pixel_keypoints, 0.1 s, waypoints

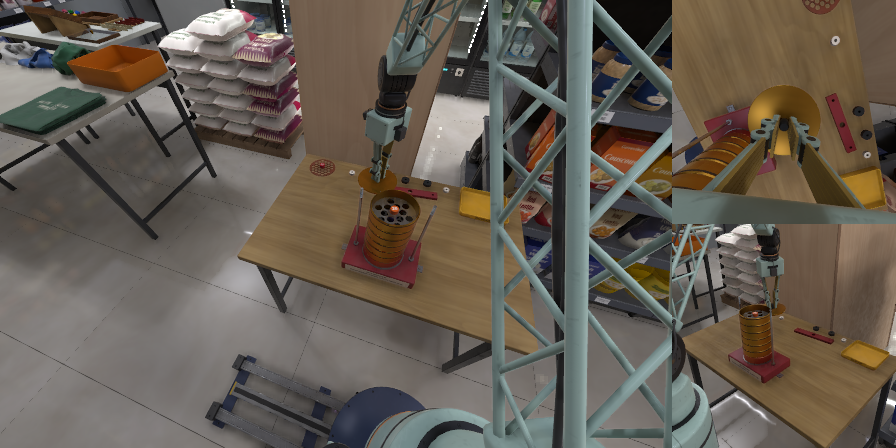R 157 -185 922, 0 61 79, 71 -56 43, 17. Base. Camera 854, 0 -62 -79

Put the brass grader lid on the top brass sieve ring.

R550357400542408412548403408 B500500500
